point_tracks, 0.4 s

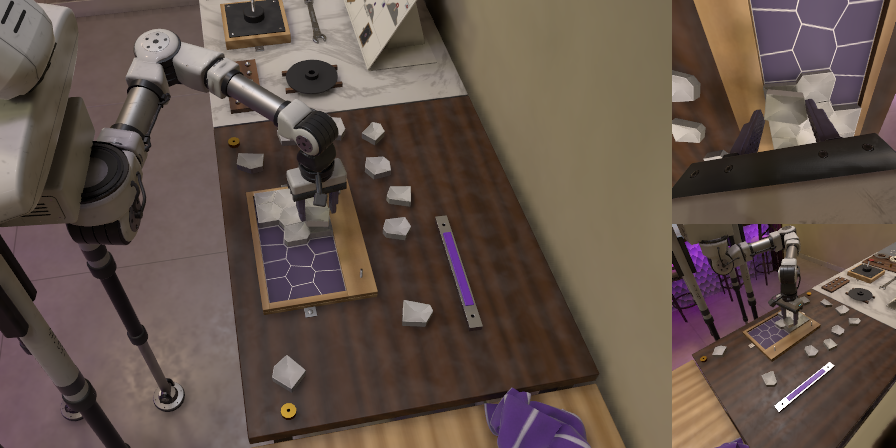R -39 -28 1403, -1 62 79, -95 25 -21, 56. Base. Camera 1154, 0 -62 -78
0: (315.7, 170.6, 1.308)
1: (333.7, 205.0, 1.411)
2: (299.0, 214.0, 1.395)
base: (0.000, 0.000, 0.000)

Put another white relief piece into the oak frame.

0: (320.2, 189.2, 1.291)
1: (334.5, 220.6, 1.397)
2: (307.5, 234.5, 1.374)
